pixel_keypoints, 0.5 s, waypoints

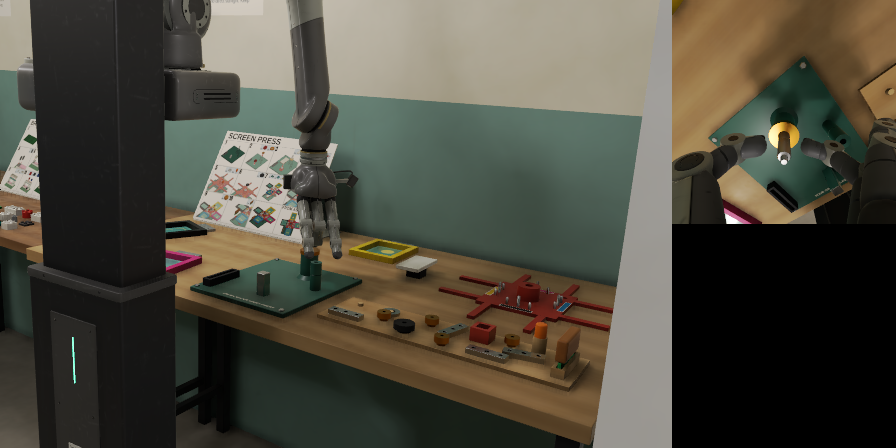R -55 40 1483, -4 97 23, 25 23 -94, 40, tips 0 -33 158, 30 117 163, 0 31 160, -30 122 159. Base. Camera 1267, 5 -97 -22

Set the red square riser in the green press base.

R477404490473480490478489490t500500500i500508493m500500500r500503498
